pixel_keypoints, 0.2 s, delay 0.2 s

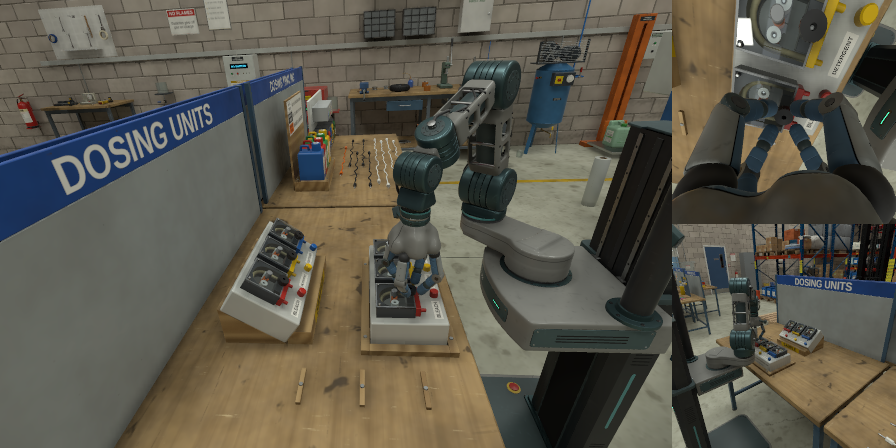R 167 134 751, 5 89 46, 83 22 -51, 29, tips 0 -24 158, 24 0 157, 0 24 158, -24 0 157. Base. Camera 612, -5 -88 -46

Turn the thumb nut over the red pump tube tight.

R576520500562593475585585527t500501500i500500500m500500500r501500500 B500500500
